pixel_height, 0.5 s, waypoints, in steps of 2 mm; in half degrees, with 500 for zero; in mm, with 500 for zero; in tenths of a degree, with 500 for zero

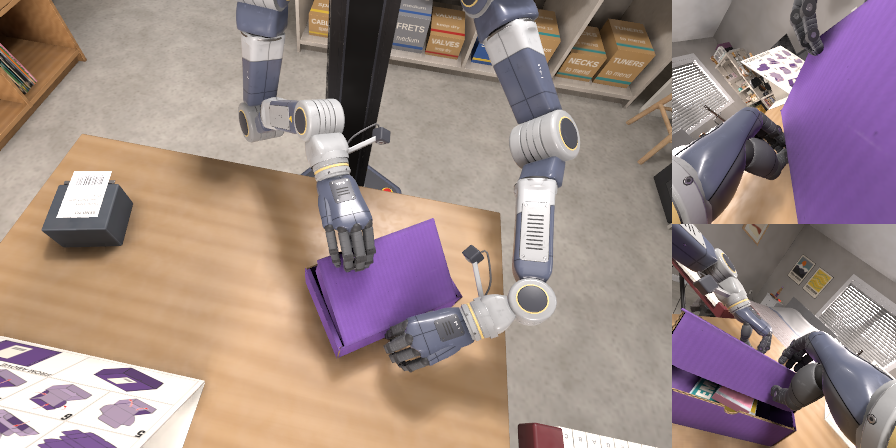R 68 573 276, 14 88 -45, 27 -47 -84, 35, tips 14 21 124, 21 71 125, 4 71 125, -12 73 121, -27 69 109. L 136 670 154, -48 88 -4, 82 47 32, 0, tips 12 -42 119, 22 -47 124, 4 -49 125, -13 -51 122, -28 -53 109. Base. Camera 1475, 5 86 50, 100 -5 0

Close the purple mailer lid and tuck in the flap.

R356256444492500496485t502507499i500499500m500499499r500500500l500501500 L390339403t506476488i498513493m501509496l500500500 B500500500
